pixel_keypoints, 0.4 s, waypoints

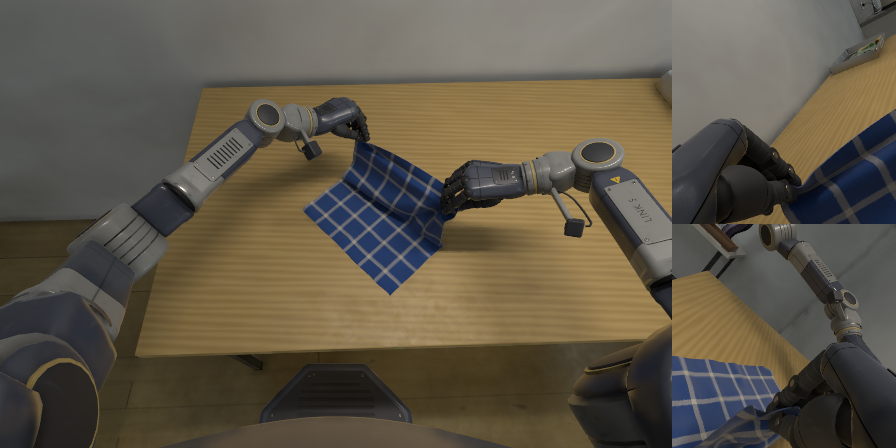R 224 -32 654, -44 35 83, -90 -21 -38, 0, tips 15 44 124, 22 51 126, 5 48 126, -13 48 122, -27 48 109. L 55 -193 738, 50 29 81, -67 72 16, 0, tips 14 -48 124, 23 -55 127, 4 -50 127, -12 -47 122, -28 -49 109. Base. Head 0 60. Camera 1479, 0 -49 -87

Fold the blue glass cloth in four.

R658438500612480501604477502t506536478i497476488m500488493r500499500l500500499 L494327502518379503524369503t507461477i496526487m501514492r500499500l500499500 B500500500 E500500
